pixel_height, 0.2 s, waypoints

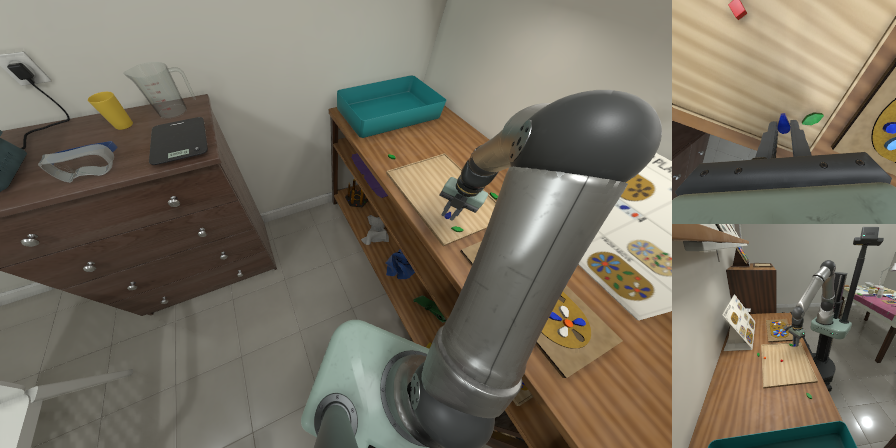R 371 587 442, 0 100 0, 79 0 -61, 18. Base. Camera 640, 0 82 57, 100 0 0

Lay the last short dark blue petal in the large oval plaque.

R463222064499485500496 B500500500
